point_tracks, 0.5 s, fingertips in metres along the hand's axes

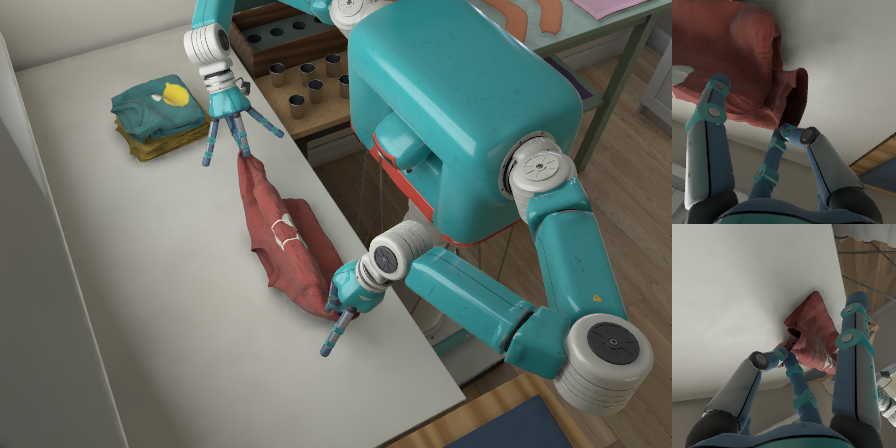R -188 -154 1250, 28 90 35, 42 21 -88, 0, tips 0 -3 124, 83 0 119, 0 8 128, -83 0 119. L -1 139 1020, -44 48 76, 88 42 24, 0, tips 0 2 123, 75 0 122, 0 -5 127, -83 0 119. Base. Camera 1799, 1 -61 -79
0: (223.0, 90.9, 1.209)
1: (241.7, 147.2, 1.259)
2: (244.4, 148.2, 1.242)
3 thumb: (0.000, -0.003, 0.124)
4 index: (0.083, 0.000, 0.119)
5 middle: (0.000, 0.008, 0.128)
6 ring: (-0.083, 0.000, 0.119)
10: (368.7, 276.3, 0.928)
11: (339.6, 308.4, 1.022)
12: (329.1, 303.8, 1.017)
13 thumb: (0.000, 0.002, 0.123)
14 index: (0.075, 0.000, 0.122)
15 middle: (0.000, -0.005, 0.127)
16 ring: (-0.083, 0.000, 0.119)
base: (0.000, 0.000, 0.000)

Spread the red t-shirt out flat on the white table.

0: (208.8, 112.3, 1.230)
1: (227.4, 166.8, 1.281)
2: (230.0, 168.2, 1.264)
3 thumb: (0.000, 0.023, 0.104)
4 index: (0.085, 0.000, 0.117)
5 middle: (0.000, -0.036, 0.091)
6 ring: (-0.085, 0.000, 0.117)
10: (346.6, 299.8, 0.950)
11: (320.3, 329.2, 1.043)
12: (309.9, 324.6, 1.039)
13 thumb: (0.000, -0.022, 0.104)
14 index: (0.076, 0.000, 0.122)
15 middle: (0.000, 0.039, 0.092)
16 ring: (-0.085, 0.000, 0.118)
